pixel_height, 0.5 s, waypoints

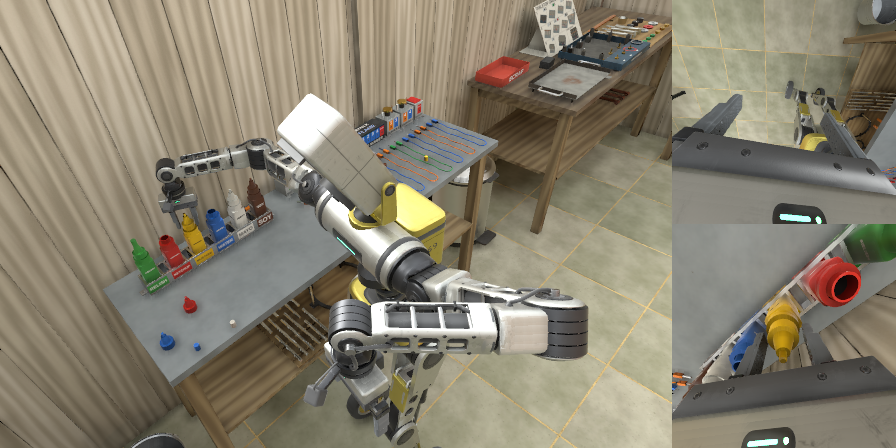R -580 932 1138, 0 100 0, -97 0 -26, 50. L -27 734 387, 0 100 0, -55 0 84, 110. Base. Camera 1095, -6 65 76, 100 9 0

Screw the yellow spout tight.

R187222162500495500481 B500500500
